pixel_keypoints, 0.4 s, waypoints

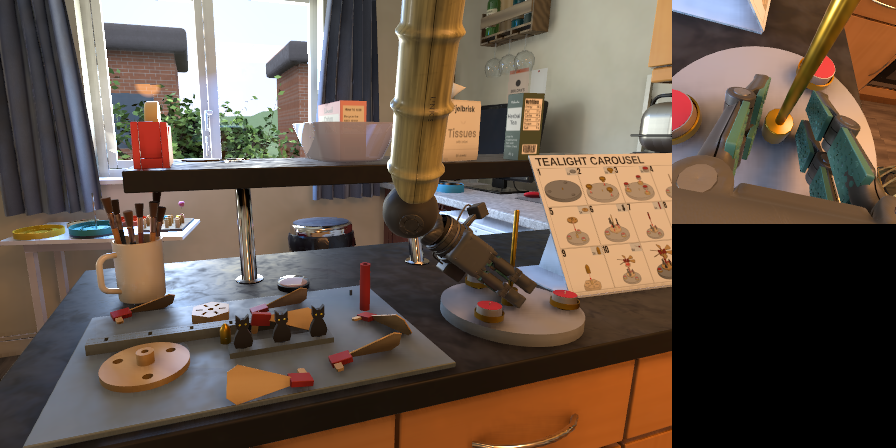R 300 105 726, 80 55 26, 17 21 -96, 36. Base. Camera 311, 0 -98 -21

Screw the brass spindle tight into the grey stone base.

R642546436667588472679593525 B500500500
